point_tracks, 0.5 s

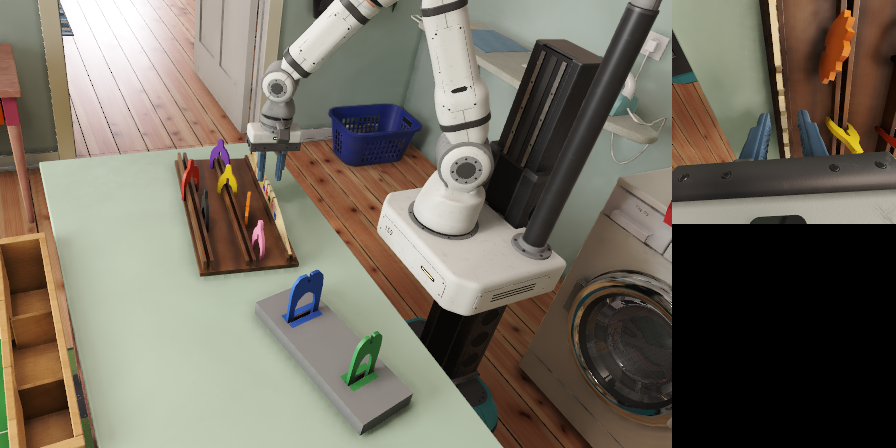R -150 -111 1280, -17 80 58, -93 6 -36, 30. Camera 770, 16 -80 -58
0: (274.2, 126.2, 1.210)
1: (279.2, 173.4, 1.289)
2: (257.8, 174.1, 1.271)

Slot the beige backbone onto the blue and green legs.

0: (272.6, 144.0, 1.236)
1: (277.5, 189.3, 1.314)
2: (256.5, 190.2, 1.296)
